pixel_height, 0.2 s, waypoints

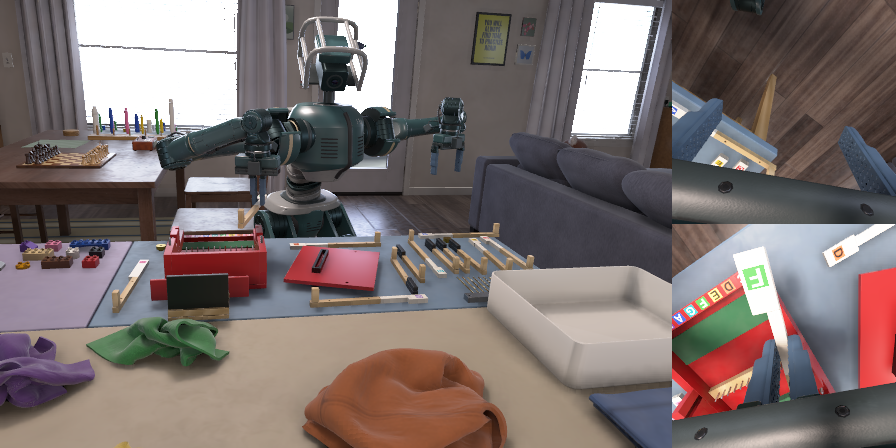R -192 356 1319, 1 100 1, 100 -1 -9, 10. L 390 327 1717, 1 100 -1, 80 0 60, 110. Base. Camera 507, 1 30 95, 100 -4 0

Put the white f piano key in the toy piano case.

R237202148499479501490 L445169180500500500500 B500500500
